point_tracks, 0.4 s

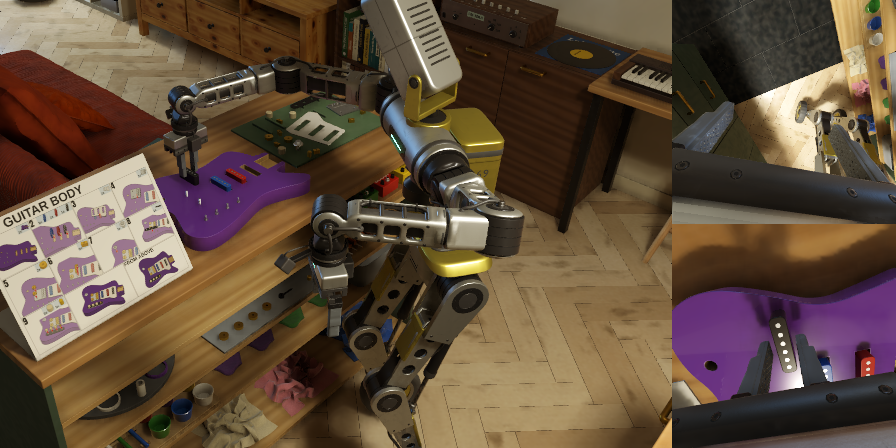R -401 -149 2060, -4 80 59, 66 -42 62, 28. L -20 155 1405, -4 81 59, -24 -58 78, 110. Base. Camera 1189, 4 -81 -59
0: (184.1, 129.7, 1.988)
1: (180.6, 171.7, 2.045)
2: (194.3, 165.0, 2.075)
10: (326.9, 256.2, 1.334)
11: (316.8, 284.2, 1.456)
12: (332.8, 330.9, 1.354)
base: (0.000, 0.000, 0.000)

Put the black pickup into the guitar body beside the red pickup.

0: (184.3, 131.1, 1.991)
1: (184.8, 171.1, 2.056)
2: (190.5, 168.3, 2.069)
10: (326.9, 256.2, 1.334)
11: (316.8, 284.3, 1.455)
12: (332.8, 331.0, 1.354)
